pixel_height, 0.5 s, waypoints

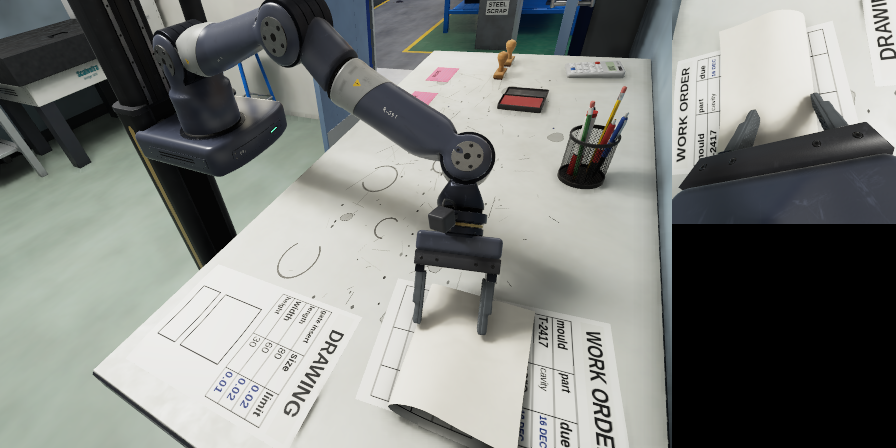R 104 460 316, -20 74 -64, -96 -2 28, 75. Camera 480, -8 64 76, 99 12 0

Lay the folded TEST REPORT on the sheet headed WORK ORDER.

R448319020
